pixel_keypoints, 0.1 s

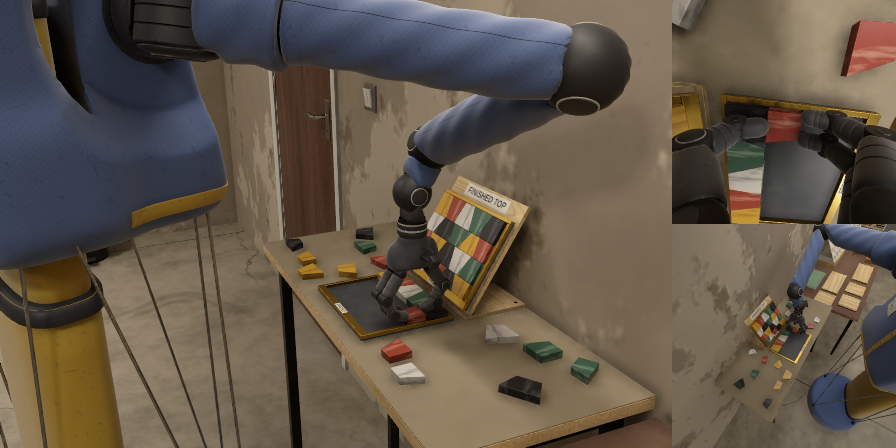R 159 187 1402, 4 94 33, -91 17 -38, 36, tips 0 -30 159, 15 29 160, -15 28 160. Base. Camera 669, -4 -94 -33

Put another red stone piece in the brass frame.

R575554500584630498566636502t500504499i500498499m500497499 B500500500
